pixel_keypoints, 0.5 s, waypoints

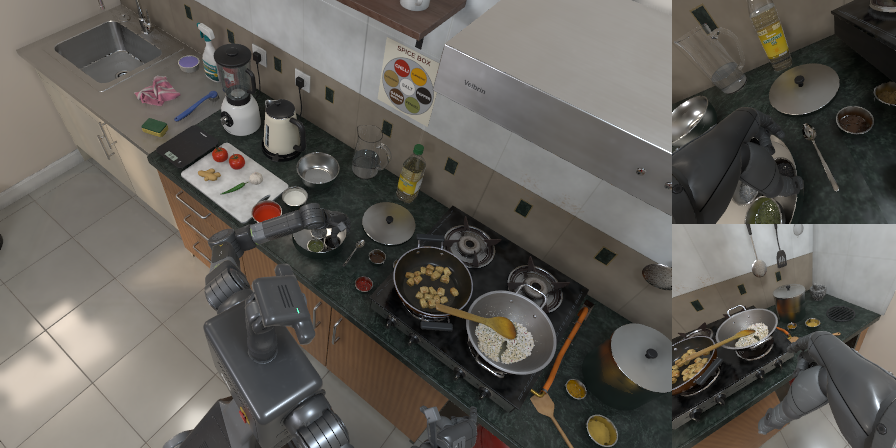R 266 436 1120, -4 -14 99, 100 2 4, 72, tips 15 -12 123, 15 105 124, 6 44 75, -10 40 66, -22 39 60. L 23 46 1729, 18 70 70, -52 66 -53, 41, tips 15 -8 125, 15 -85 126, 6 -43 74, -10 -40 66, -21 -39 59. Base. Camera 1499, 5 -60 -80

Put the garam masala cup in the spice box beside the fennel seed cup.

R628820501592775500633776501t500500500i500500501m500500500r500501501l500500500 L547504476537539488548529481t500500500i500500500m500500500r500500500l500500499 B500500500
